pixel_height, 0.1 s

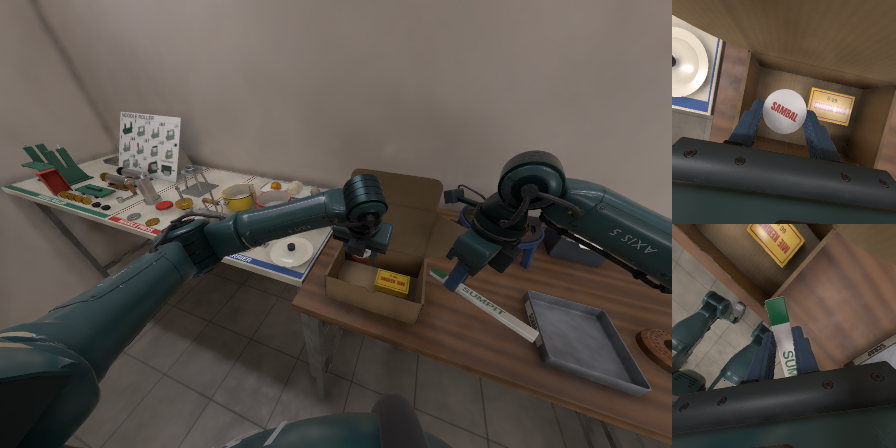R 223 331 271, -10 99 5, 80 5 59, 21. L 59 368 388, 7 91 40, 94 8 -34, 49. Base. Head 13 37. Camera 493, 0 60 80, 100 0 0

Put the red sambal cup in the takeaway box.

R455279161500500500498 L360250122500500500499 B500500500
